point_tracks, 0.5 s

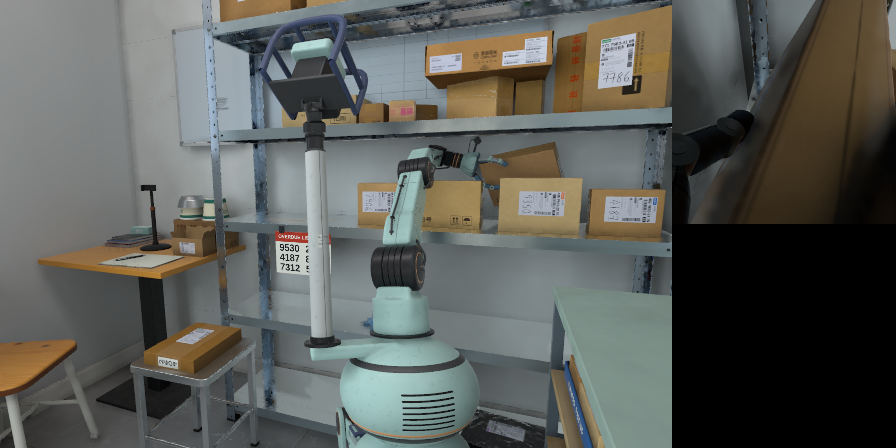R 621 -200 1542, 91 28 -32, -42 59 -69, 87, tips 0 -31 151, 50 37 146, -50 35 147. Base. Camera 1169, -2 -99 -15
0: (468.2, 162.3, 1.580)
1: (502.6, 162.7, 1.579)
2: (498.4, 176.9, 1.505)
3: (0.000, -0.031, 0.151)
4: (0.050, 0.037, 0.146)
5: (-0.050, 0.035, 0.147)
base: (0.000, 0.000, 0.000)

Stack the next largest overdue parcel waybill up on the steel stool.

0: (453.3, 162.1, 1.592)
1: (487.9, 156.5, 1.569)
2: (483.8, 174.1, 1.522)
3: (0.001, 0.007, 0.134)
4: (0.035, 0.006, 0.144)
5: (-0.041, 0.009, 0.146)
